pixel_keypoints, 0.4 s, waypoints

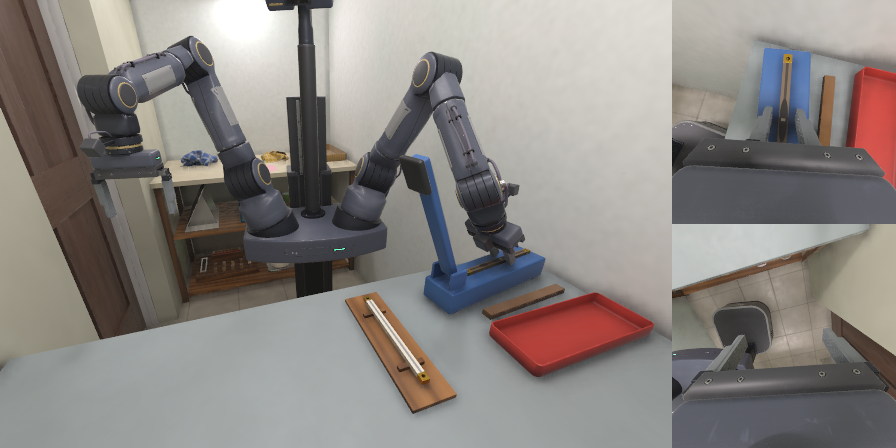R -413 -31 642, 1 91 41, -99 8 -15, 110. L 402 76 730, 53 63 57, 46 36 -81, 33. Base. Camera 445, -1 -91 -41

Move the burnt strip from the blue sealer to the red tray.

R290392500339474500273480500 L656485480671537501663531464 B500500500
